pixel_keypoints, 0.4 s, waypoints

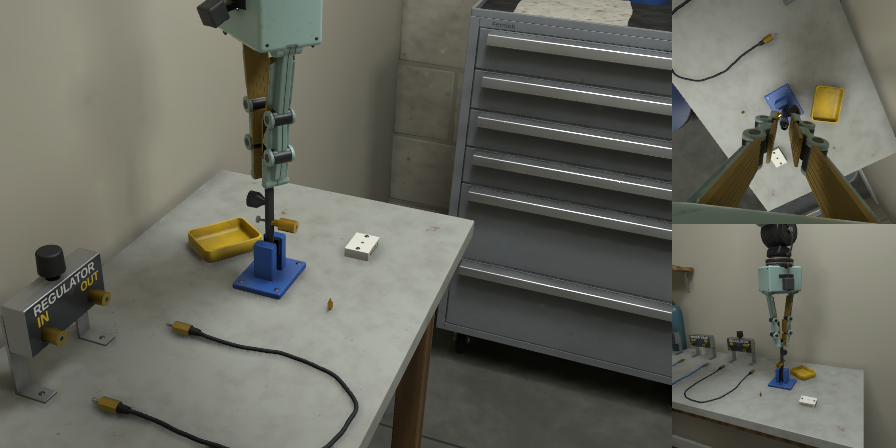R -84 -76 1031, -3 88 48, -52 -43 74, 19. Camera 606, 3 -87 -48

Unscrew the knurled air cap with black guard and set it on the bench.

R432272500430419498436400503
